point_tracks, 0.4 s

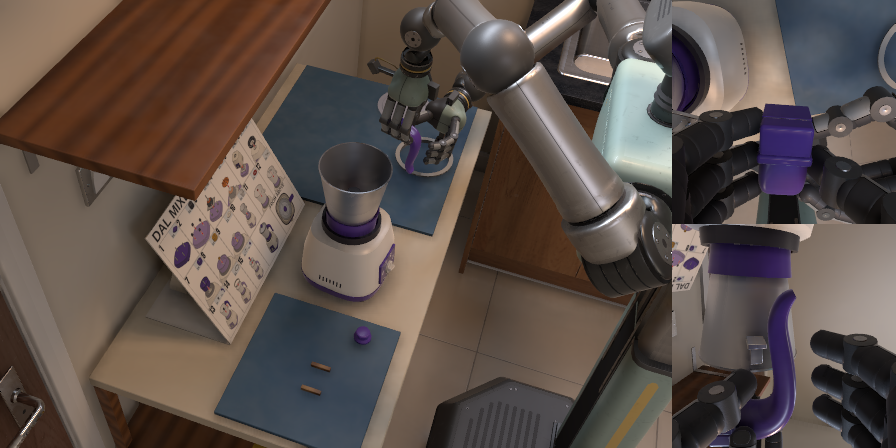R 178 -165 1566, -55 64 -54, 83 51 -23, 33, tips 0 -26 145, 23 25 147, 0 25 147, -23 25 147. L 140 -195 1513, -5 65 76, 58 -60 56, 23, tips 0 21 144, 23 -20 146, 0 -20 146, -23 -19 146. Base. Camera 1291, 5 -67 -74
0: (447.0, 111.7, 1.630)
1: (409.2, 137.8, 1.572)
2: (431.1, 150.3, 1.560)
3: (0.000, -0.026, 0.145)
4: (0.023, 0.025, 0.147)
5: (0.000, 0.025, 0.147)
6: (-0.023, 0.025, 0.147)
10: (412.2, 78.9, 1.422)
11: (409.9, 120.7, 1.525)
12: (398.6, 132.1, 1.501)
13: (0.000, 0.021, 0.144)
14: (0.023, -0.020, 0.146)
15: (0.000, -0.020, 0.146)
16: (-0.023, -0.019, 0.146)
base: (0.000, 0.000, 0.000)

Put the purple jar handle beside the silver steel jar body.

0: (455.6, 108.9, 1.647)
1: (414.2, 134.3, 1.600)
2: (435.3, 139.9, 1.568)
3: (0.000, -0.027, 0.145)
5: (0.000, 0.024, 0.147)
10: (410.0, 74.5, 1.413)
11: (404.4, 118.4, 1.513)
12: (399.5, 126.8, 1.495)
13: (0.000, -0.008, 0.130)
14: (0.023, -0.004, 0.140)
15: (0.000, -0.001, 0.140)
16: (-0.023, -0.003, 0.140)
